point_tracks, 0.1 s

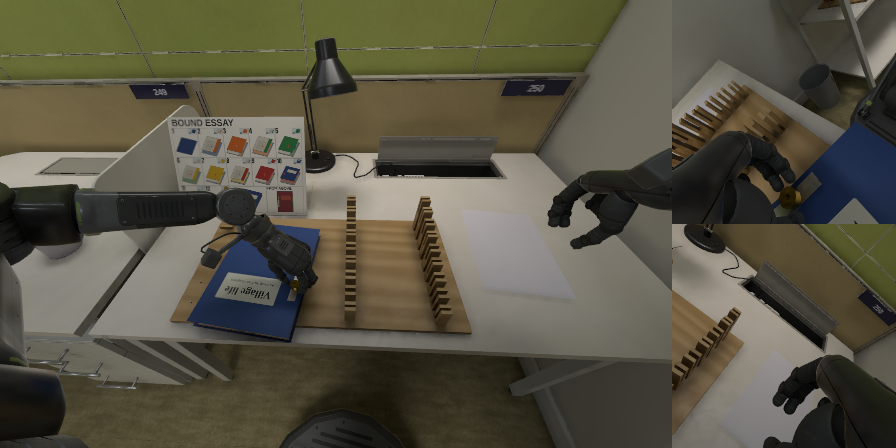R 372 10 387, 2 70 72, 5 -72 69, 30, tips 15 25 124, 24 69 125, 7 69 126, -10 40 66, -21 39 59. L -96 137 563, 2 69 72, -94 -24 26, 27, tips 15 -26 124, 24 -68 125, 6 -68 125, -10 -40 66, -21 -39 60. Base. Head 13 40. Camera 559, -2 -69 -72
0: (634.2, 163.6, 0.301)
1: (579.3, 241.4, 0.370)
2: (560.0, 218.3, 0.405)
3: (0.015, 0.025, 0.124)
4: (0.024, 0.069, 0.125)
5: (0.007, 0.069, 0.126)
6: (-0.010, 0.040, 0.066)
7: (-0.021, 0.039, 0.059)
10: (284.6, 250.7, 0.476)
11: (284.3, 279.4, 0.569)
12: (302.4, 285.5, 0.557)
13: (0.015, -0.026, 0.124)
14: (0.024, -0.068, 0.125)
15: (0.006, -0.068, 0.125)
16: (-0.010, -0.040, 0.066)
17: (-0.021, -0.039, 0.060)
base: (0.000, 0.000, 0.000)
head: (0.222, 0.694)

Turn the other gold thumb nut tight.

0: (634.0, 163.6, 0.301)
1: (579.3, 241.4, 0.370)
2: (559.9, 218.3, 0.405)
5: (0.007, 0.068, 0.126)
7: (-0.021, 0.039, 0.060)
10: (284.6, 250.8, 0.476)
11: (283.6, 282.6, 0.563)
12: (302.9, 282.7, 0.562)
13: (0.015, -0.028, 0.124)
14: (0.023, -0.068, 0.125)
15: (0.006, -0.067, 0.125)
17: (-0.021, -0.039, 0.059)
head: (0.224, 0.694)
